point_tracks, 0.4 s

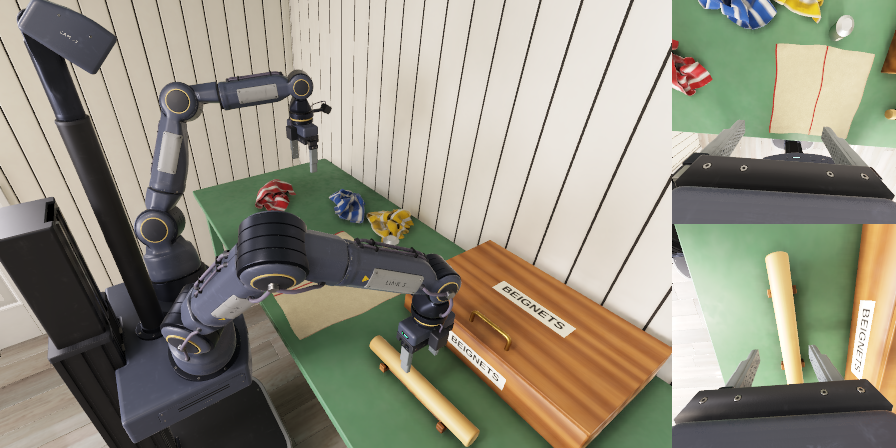R 179 283 776, 0 83 55, 85 -30 44, 70. L -98 -192 1110, 1 84 55, 53 46 -71, 110. Base. Camera 794, -1 -84 -55
0: (426.7, 316.9, 0.710)
1: (403.0, 365.8, 0.756)
2: (434.4, 346.4, 0.796)
10: (300.8, 121.2, 1.045)
11: (313.4, 167.7, 1.064)
12: (293.5, 153.3, 1.157)
base: (0.000, 0.000, 0.000)

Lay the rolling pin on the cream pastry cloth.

0: (429.0, 318.8, 0.718)
1: (406.7, 368.4, 0.762)
2: (435.9, 347.3, 0.805)
10: (300.7, 121.2, 1.045)
11: (313.3, 167.7, 1.064)
12: (293.4, 153.2, 1.157)
